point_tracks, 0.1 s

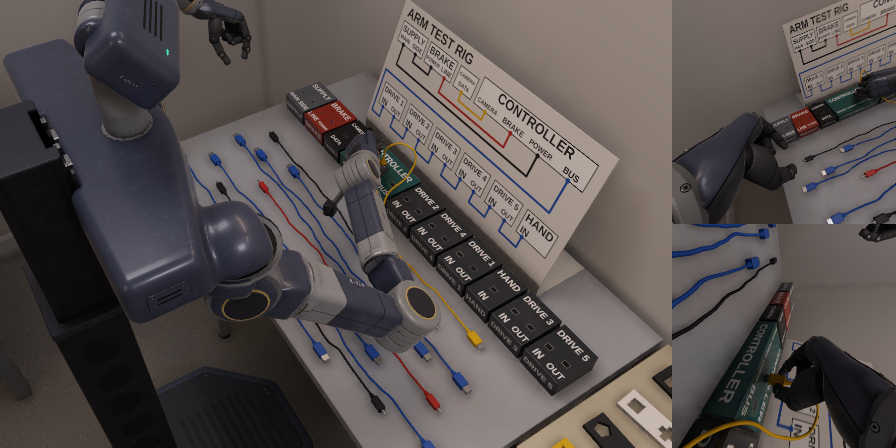R 96 -131 1515, 60 11 79, -52 -70 49, 5, tips 15 33 124, 16 60 125, 7 45 63, -10 42 56, -22 42 51. L -219 -367 1517, 18 84 51, -85 39 -36, 14, tips 15 -26 124, 15 -67 126, 6 -44 74, -10 -40 66, -22 -39 60. Base. Camera 1117, 0 -67 -74
0: (346.9, 152.1, 1.420)
1: (382.3, 166.4, 1.509)
2: (376.0, 159.0, 1.521)
3: (0.015, 0.033, 0.124)
4: (0.016, 0.060, 0.125)
5: (0.007, 0.045, 0.063)
6: (-0.010, 0.042, 0.056)
7: (-0.022, 0.042, 0.051)
10: (220.3, -0.5, 1.456)
11: (227.4, 57.3, 1.511)
12: (241.6, 52.5, 1.523)
13: (0.015, -0.026, 0.124)
14: (0.015, -0.067, 0.126)
15: (0.006, -0.044, 0.074)
16: (-0.010, -0.040, 0.066)
17: (-0.022, -0.039, 0.060)
base: (0.000, 0.000, 0.000)

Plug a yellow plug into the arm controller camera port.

0: (347.0, 154.0, 1.422)
1: (381.7, 167.5, 1.513)
2: (376.6, 161.5, 1.523)
3: (0.016, 0.045, 0.120)
4: (0.018, 0.047, 0.121)
6: (-0.010, 0.043, 0.056)
7: (-0.021, 0.042, 0.051)
14: (0.015, -0.068, 0.126)
15: (0.006, -0.044, 0.073)
17: (-0.021, -0.039, 0.060)
